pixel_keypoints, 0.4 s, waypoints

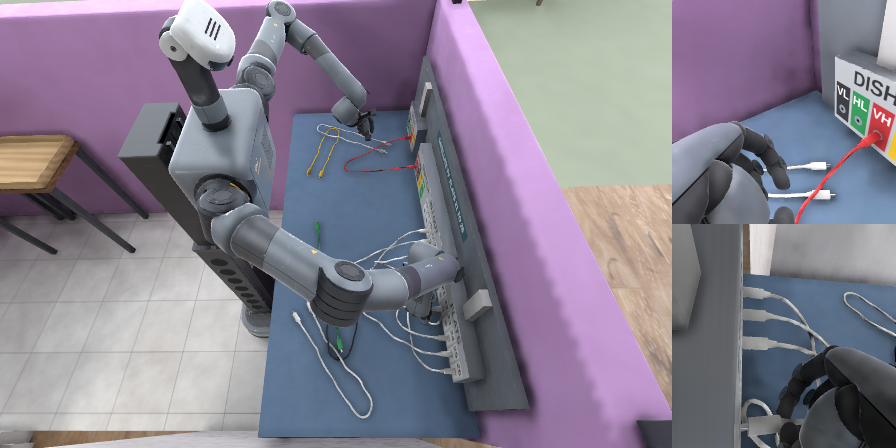R 279 255 915, 45 38 81, -46 88 -16, 0, tips 15 39 106, 25 55 109, 6 45 64, -14 43 56. L 137 -351 1214, 42 58 70, -11 79 -60, 6, tips 17 -31 108, 25 -62 109, 6 -44 75, -13 -41 67. Base. Camera 984, -4 -53 -85

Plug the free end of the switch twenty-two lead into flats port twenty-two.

R584613500595619500592628500t505513493i499485490m500500500r500500500 L522329500533372497533363503t500500500i500499500m500500500r500500499 B500500500
